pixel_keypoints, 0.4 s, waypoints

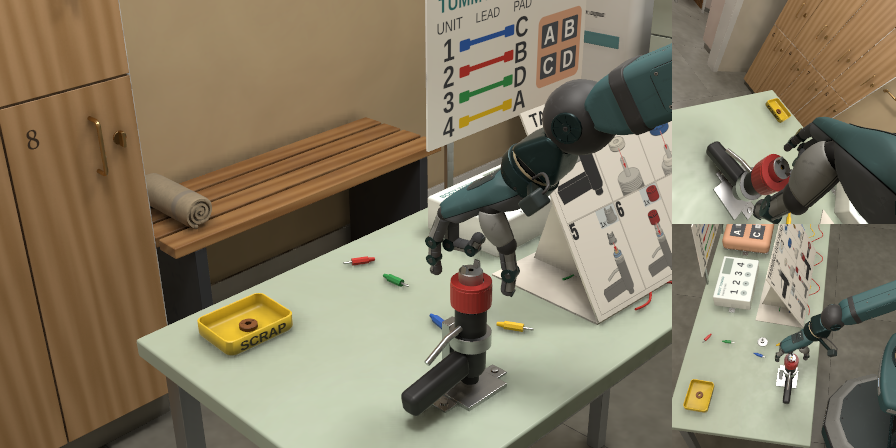R 156 58 1099, 5 90 44, -81 -22 54, 53, tips 15 0 124, 15 93 125, 6 43 75. Camera 704, -5 -90 -44

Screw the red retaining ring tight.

R644374474670533476615511474t499501500i500500500m500500499
